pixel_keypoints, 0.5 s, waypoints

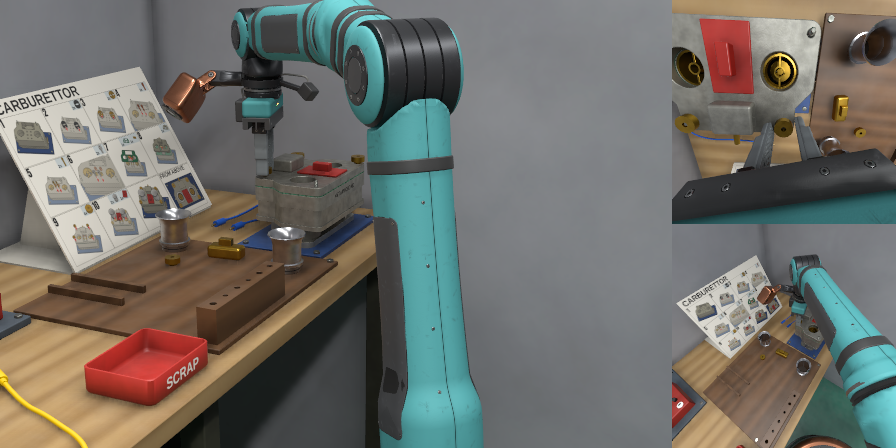R -122 -100 1705, 1 96 30, -15 29 -94, 30. Camera 539, 0 -95 -30

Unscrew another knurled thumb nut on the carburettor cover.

R426309500443411490414414511
